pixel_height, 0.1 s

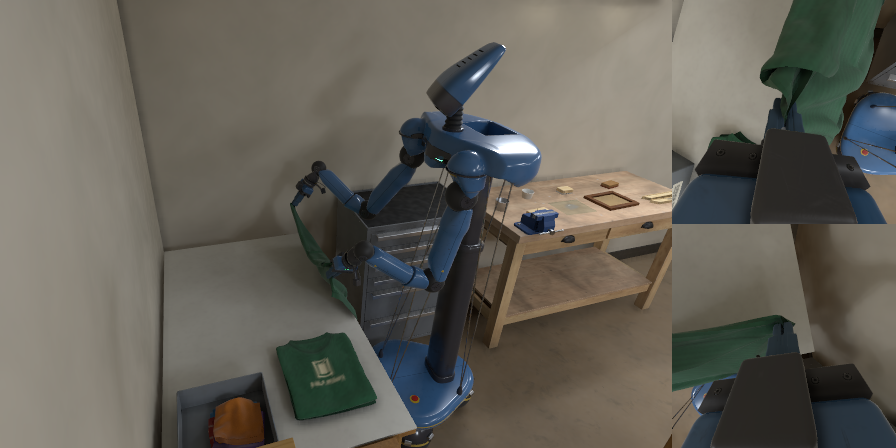R -179 964 1996, -53 85 -4, -28 -13 95, 2. L 9 1003 1426, -53 76 38, 82 36 44, 7. Base. Camera 1206, 1 48 88, 100 -3 0

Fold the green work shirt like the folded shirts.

R294202242500500500501 L329274202500500500497 B534500500
